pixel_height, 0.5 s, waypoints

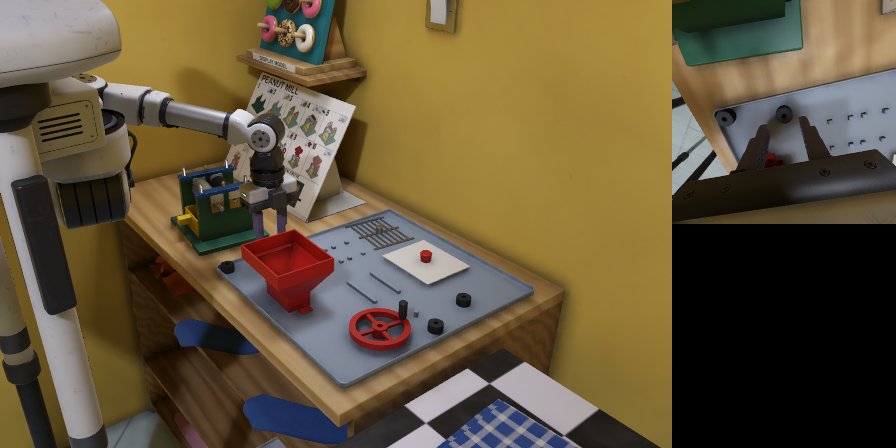R -135 625 1174, 0 100 0, 80 -1 59, 42. Base. Camera 693, 0 46 89, 100 -1 0

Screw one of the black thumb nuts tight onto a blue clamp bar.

R271253020499470501500 B500500500
